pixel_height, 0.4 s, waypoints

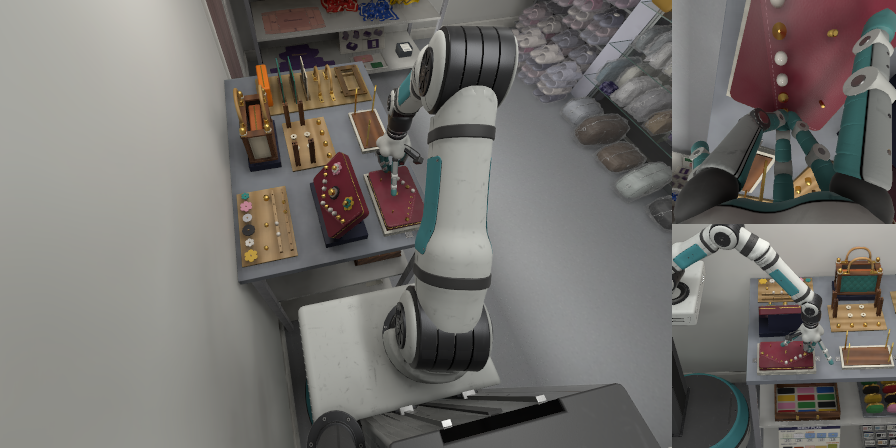R 176 763 658, 0 100 0, -96 0 26, 0, tips 0 -4 146, 107 -35 134, 6 5 150, -4 4 150, -110 -36 132. Base. Head -12 60. Camera 825, 0 87 50, 100 0 0

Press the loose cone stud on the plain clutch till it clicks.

R387171044499500500500t500504498i501500498m492493495r506493496l500501500 B500500500 E500499
